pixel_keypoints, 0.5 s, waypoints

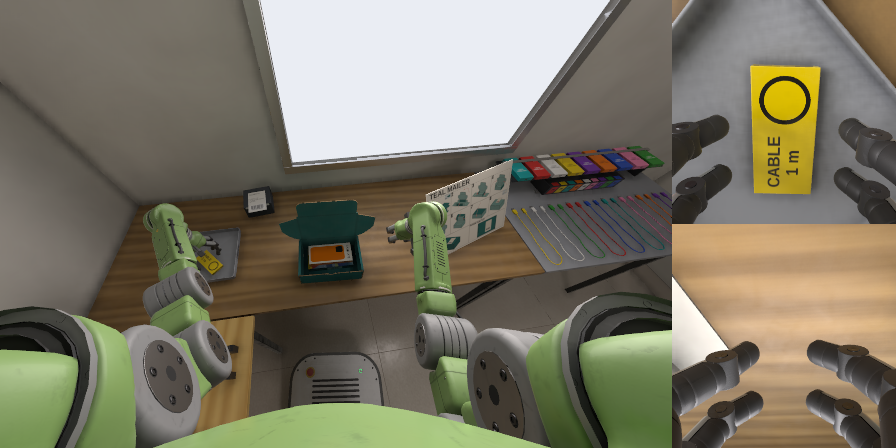R 239 45 850, -4 26 97, -99 8 -6, 30, tips 19 -23 146, 18 23 147, -18 22 146, -18 -23 146. L -505 131 864, 0 58 82, -62 64 -45, 70, tips 18 42 147, 18 -43 147, -18 -44 147, -18 43 147. Base. Camera 831, 0 -57 -82

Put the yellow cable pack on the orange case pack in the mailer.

R573505501569515501553517500t500500500i500500500m500500500r500500500 L357532530365565532380544522t500491500i500509500m500508500r500491500 B500500500
